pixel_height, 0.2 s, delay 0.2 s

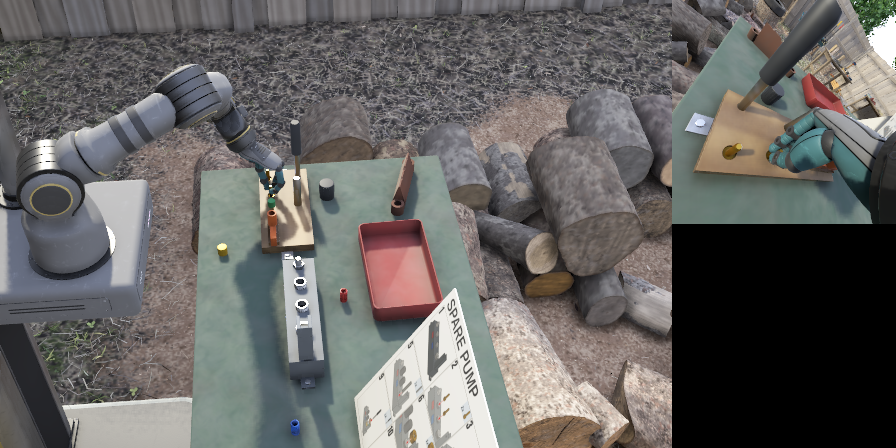R -152 1155 1349, -1 100 -1, 91 1 -41, 0, tips 13 31 105, 21 41 105, 6 45 106. Base. Camera 1194, -1 68 73, 100 1 0

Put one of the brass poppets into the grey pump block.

R269176066t500504499i499498499m500497499 B500500500
